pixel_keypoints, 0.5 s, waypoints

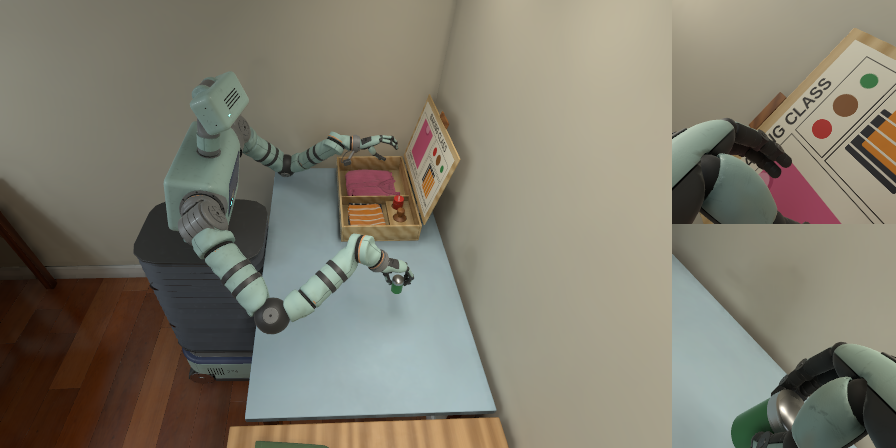R 185 171 1158, 13 71 69, 99 -11 -7, 28, tips 12 19 104, 17 59 105, 3 60 106. L 198 -264 1427, 80 45 41, -60 57 56, 52, tips 12 -7 104, 18 -72 105, 4 -72 105. Base. Camera 1042, 2 -72 -70

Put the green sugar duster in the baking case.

R568471596564512589573508592t501513497i500492498m500495499 L527366501t500500500i500500500m500501500 B500500500
